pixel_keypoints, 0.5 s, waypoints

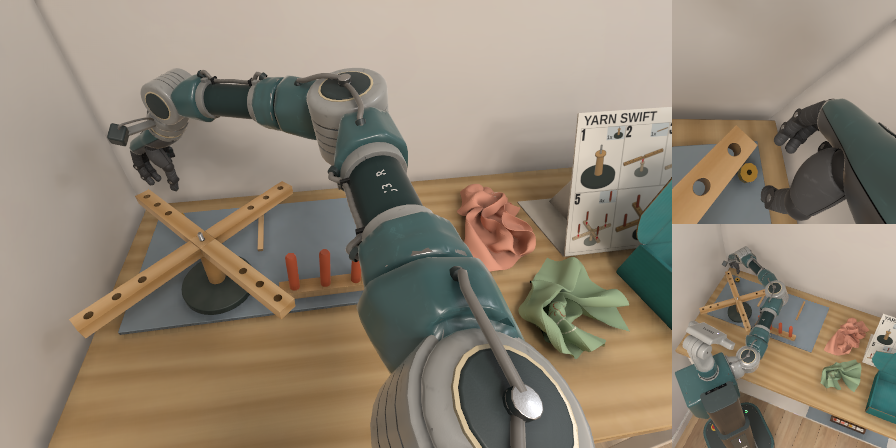R -367 -91 700, 0 73 68, -89 -32 34, 43, tips 15 18 125, 24 76 126, 7 76 126, -10 41 66, -22 39 60. Base. Head -58 43. Camera 555, 0 -73 -69

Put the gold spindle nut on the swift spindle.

R317403598348474593325465582t500500500m500499500l500500500 B500500500
